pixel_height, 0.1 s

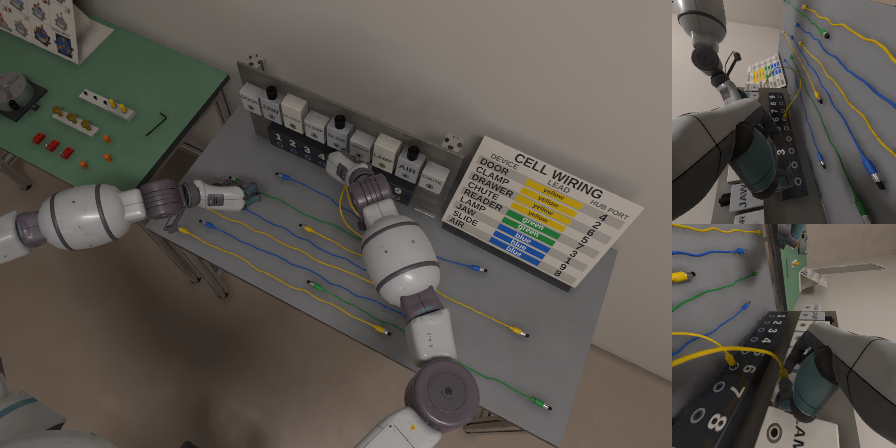R 50 1069 691, 37 62 69, -88 1 47, 1, tips 24 42 133, 27 71 135, 9 56 79. L -258 1119 640, 25 61 75, -96 6 27, 6, tips 24 -39 133, 27 -77 135, 9 -54 93. Base. Camera 1279, 0 91 42, 100 0 0

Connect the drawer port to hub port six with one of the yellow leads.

R355158209500500500499t502515493i503485491m500500500 L244184159500500500501t500500500i500500500m500500500 B500500500
